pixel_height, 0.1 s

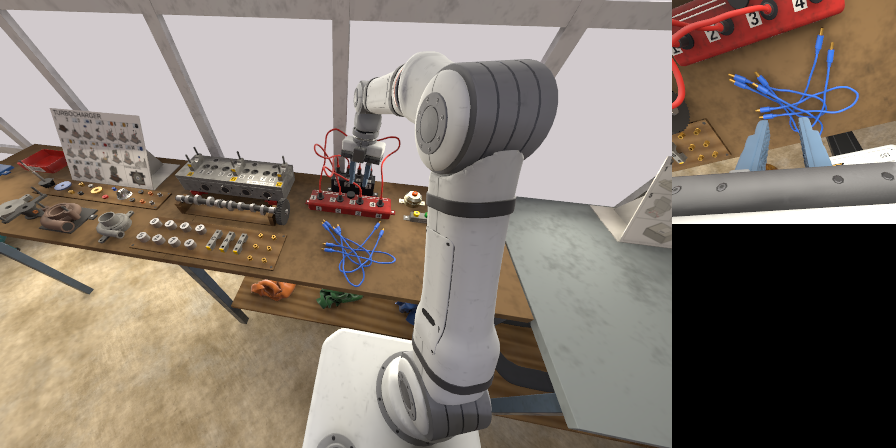R 69 437 540, -7 98 -16, 93 0 -37, 30. Base. Head 10 50. Camera 672, 0 77 64, 100 0 0

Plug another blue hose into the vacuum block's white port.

R353192208478531513500 B500500500 E500500
